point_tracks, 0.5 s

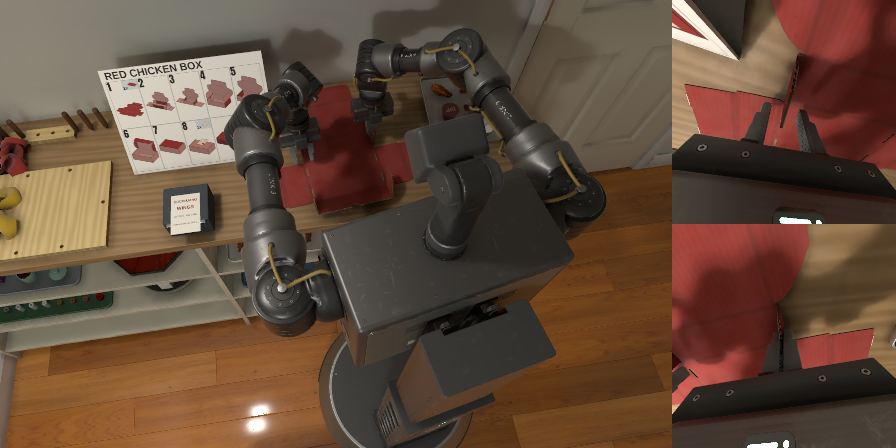R 102 -271 1452, 4 49 87, 97 -23 9, 2. L -94 -190 1427, 7 58 82, 97 -23 8, 36. Base. Camera 1226, -3 -44 -90
0: (371.2, 100.0, 1.348)
1: (366.6, 130.1, 1.451)
2: (374.0, 128.4, 1.453)
10: (296.6, 125.1, 1.329)
11: (311.7, 153.9, 1.429)
12: (292.5, 158.2, 1.425)
base: (0.000, 0.000, 0.000)

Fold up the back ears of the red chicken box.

0: (379.2, 111.1, 1.327)
1: (371.4, 131.3, 1.442)
2: (378.1, 129.8, 1.444)
10: (299.8, 124.1, 1.330)
11: (314.6, 153.0, 1.430)
12: (295.4, 157.3, 1.425)
